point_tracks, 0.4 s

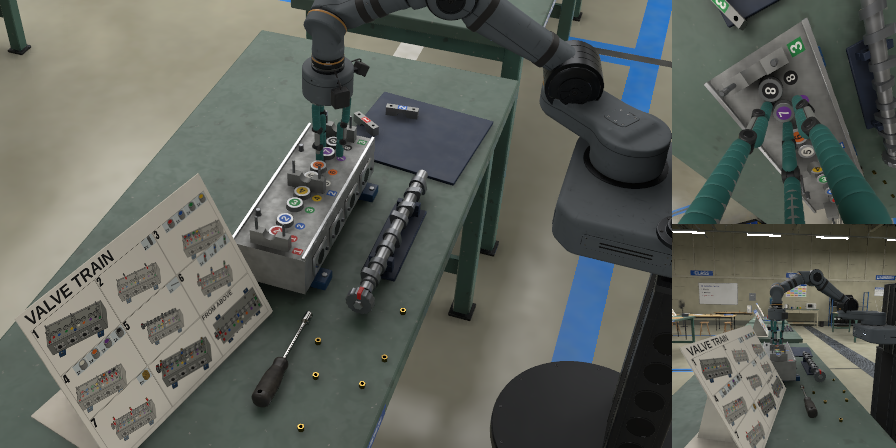R -18 -153 1996, -1 76 65, 99 8 -7, 35. Base. Camera 1320, 1 -75 -66
0: (326.6, 99.2, 1.918)
1: (312.8, 147.3, 1.998)
2: (339.6, 149.3, 1.994)
base: (0.000, 0.000, 0.000)

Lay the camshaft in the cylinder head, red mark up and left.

0: (340.3, 90.4, 1.881)
1: (323.8, 136.1, 1.972)
2: (360.1, 140.8, 1.957)
